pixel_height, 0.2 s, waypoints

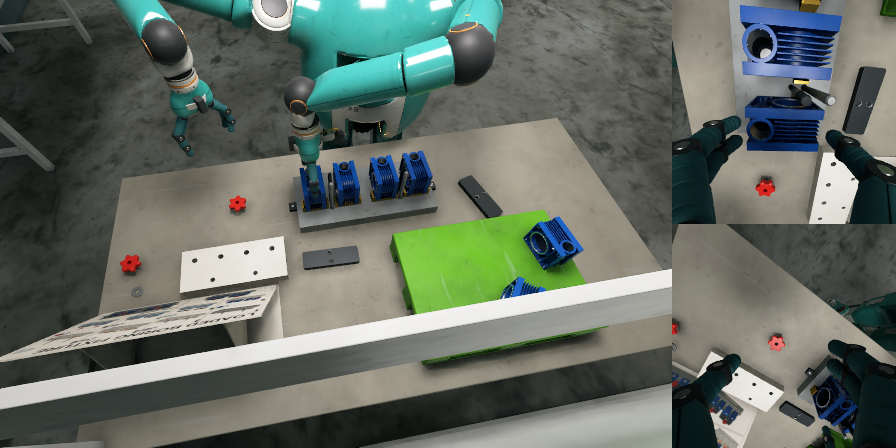R -309 599 587, 0 100 0, 67 0 74, 95, tips 0 -57 145, 12 56 147, -12 56 147. L -70 689 539, 1 100 -5, 18 -5 -98, 93, tips 0 55 145, 12 -55 147, -12 -54 147. Base. Camera 822, -1 87 50, 100 1 0

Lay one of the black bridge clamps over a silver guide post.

R208136223500500500501t500499500i500501500m500501500 L311168176501501500478t500489500i500512500m500512500
